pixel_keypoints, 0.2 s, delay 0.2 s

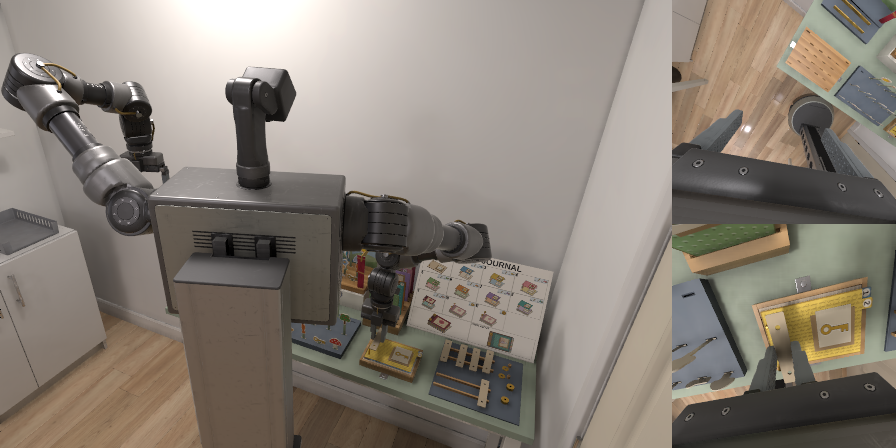R 134 357 1343, -2 89 45, 91 20 -35, 21. L -571 -97 1286, -3 89 45, 100 6 -6, 110. Base. Camera 1797, 3 -89 -45

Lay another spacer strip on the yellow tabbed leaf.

R540619504533662503542667505 L306394500 B500500500
